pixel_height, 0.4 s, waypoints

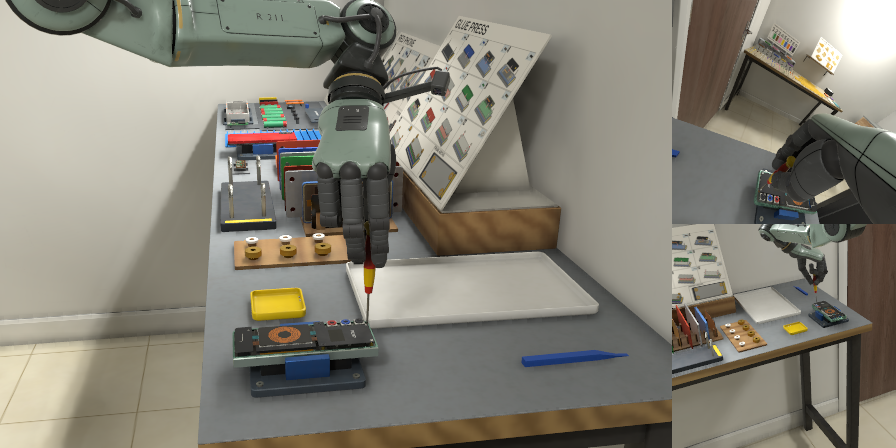R 37 291 702, 3 99 -12, -16 -11 -98, 1, tips 22 45 148, 31 67 151, 8 63 149, -14 51 70. Base. Camera 425, 0 35 94, 100 0 0

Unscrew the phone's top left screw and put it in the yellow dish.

R365248133500455500499t502506498i498494498m500500500r500500500 B500500500
